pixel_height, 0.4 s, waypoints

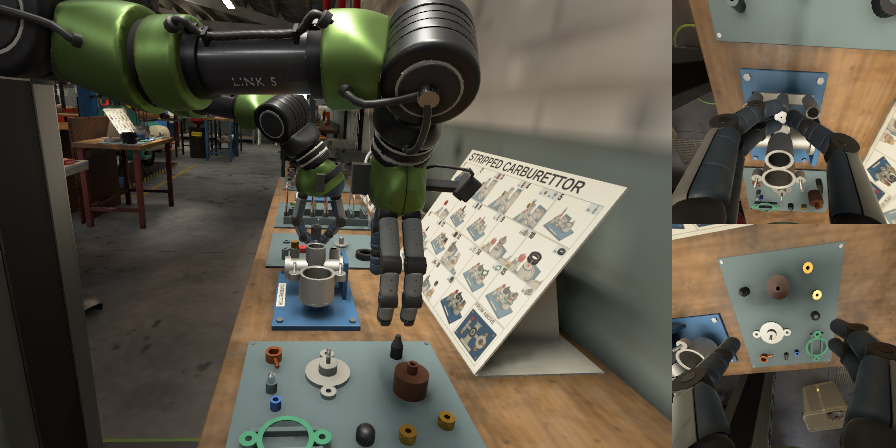R 66 184 399, 0 100 0, 7 0 -100, 99, tips 0 -59 145, 12 57 147, -12 57 147. L -24 244 713, -2 100 0, 100 2 4, 3, tips 0 11 145, 12 -10 146, -12 -8 146. Base. Camera 331, 2 28 96, 100 -6 0

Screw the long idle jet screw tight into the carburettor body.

R385283147500500500501t500500500i500500499m500500499 L316237089500508498505t500503500i500497500m500497500 B500500500
